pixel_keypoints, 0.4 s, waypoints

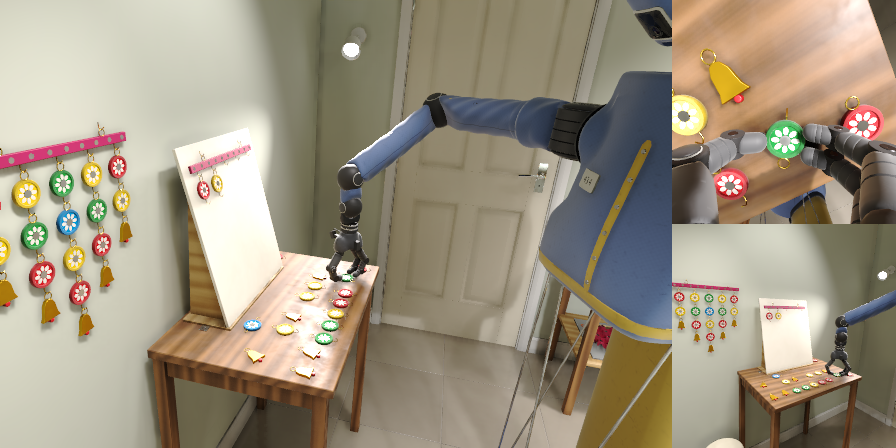R 35 189 1542, -5 94 34, 75 -19 63, 40, tips 0 -31 159, 15 31 160, -15 31 160. Base. Camera 720, 6 -94 -35

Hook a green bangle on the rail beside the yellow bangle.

R509482453496531462508531449t500511495i500491497m500490497 B500500500
